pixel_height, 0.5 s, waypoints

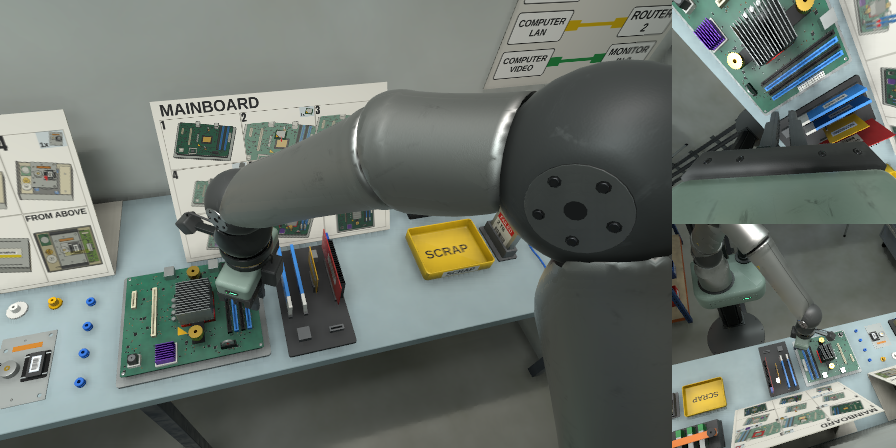R -91 575 309, 0 100 -1, 26 1 96, 12. Base. Camera 668, 5 78 63, 100 -6 0

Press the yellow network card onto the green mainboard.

R289265102498567501500 B500500500
